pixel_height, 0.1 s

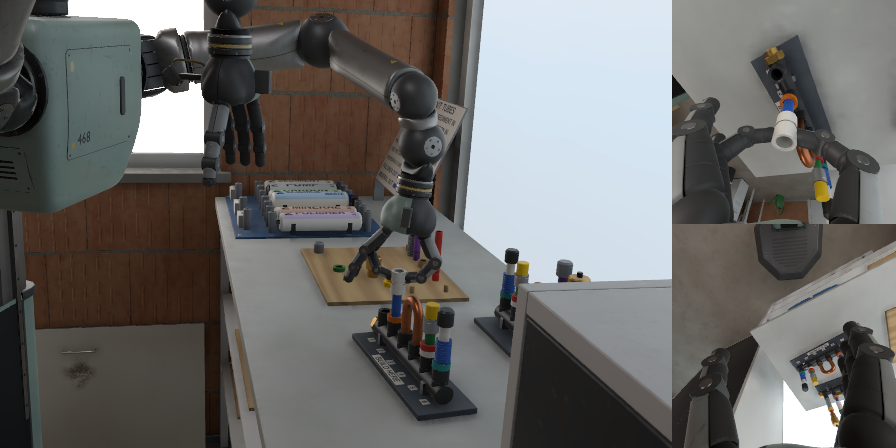R -140 213 1057, 0 100 0, 20 0 98, 126, tips 0 -75 145, 23 74 147, 0 74 147, -23 74 147. L 122 435 1227, -12 99 -9, 97 10 -22, 17, tips 0 19 128, 23 -78 145, 0 -16 130, -23 -79 145. Base. Camera 573, 1 27 96, 100 -4 0

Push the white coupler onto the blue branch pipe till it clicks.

R228163360 L396284131500500500485t500481488i500500500m500531476r500500500 B500500500
